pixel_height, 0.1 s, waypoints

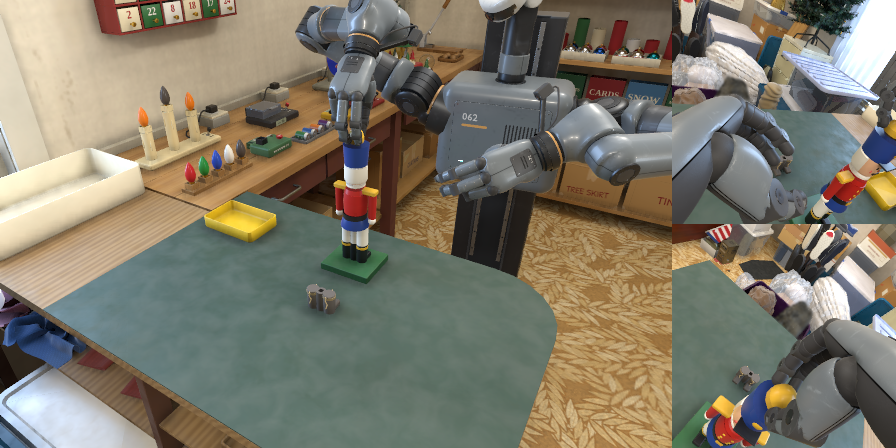R 36 310 843, 2 100 0, -42 1 -91, 22, tips 16 27 123, 25 65 125, 6 66 125, -14 43 56. L 196 358 755, -66 53 54, 64 1 77, 36, tips 17 -20 123, 26 -73 125, 6 -73 124, -13 -41 66. Camera 604, -1 51 86, 100 1 0

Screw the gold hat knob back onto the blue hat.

R357133292501555501485t502514496i499494498m500491497r500499501 L452176245501500501499t500501500i500501500m500500500r500500499
